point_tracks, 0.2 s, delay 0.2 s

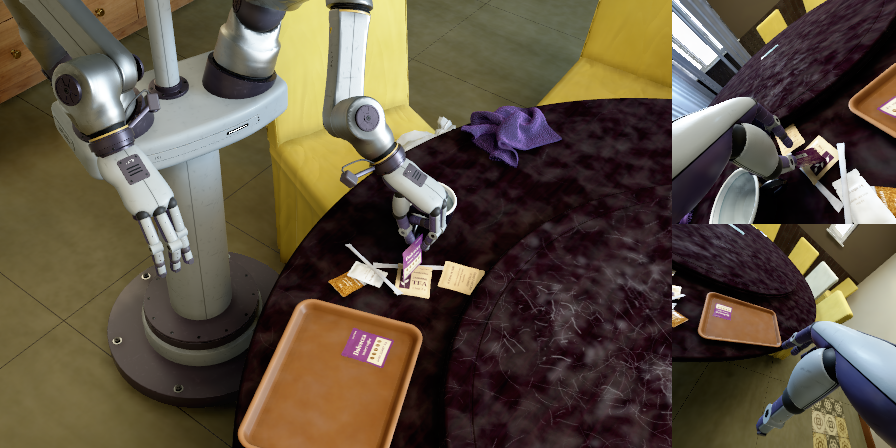R -269 18 1262, -3 72 69, 63 55 -54, 106, tips 16 -12 136, 28 115 137, 5 116 138, -18 116 134. L 148 27 1483, 5 75 66, -91 -24 34, 0, tips 17 -37 137, 24 -66 138, 5 -36 98, -11 -30 88. Camera 1128, 3 -72 -69
0: (147.6, 174.9, 1.179)
1: (137.1, 212.5, 1.297)
2: (179.9, 258.5, 1.228)
3: (0.016, -0.012, 0.136)
4: (0.028, 0.115, 0.137)
5: (0.005, 0.116, 0.138)
6: (-0.018, 0.116, 0.134)
10: (419.1, 185.7, 1.403)
11: (412.5, 236.6, 1.486)
12: (423.0, 239.4, 1.479)
13: (0.017, -0.037, 0.137)
14: (0.024, -0.066, 0.138)
15: (0.005, -0.036, 0.098)
16: (-0.011, -0.030, 0.088)

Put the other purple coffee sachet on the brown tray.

0: (147.5, 174.9, 1.179)
1: (137.0, 212.5, 1.297)
2: (179.8, 258.4, 1.228)
10: (416.8, 191.1, 1.406)
11: (410.3, 241.6, 1.489)
12: (420.8, 244.4, 1.482)
13: (0.017, -0.036, 0.137)
15: (0.005, -0.037, 0.099)
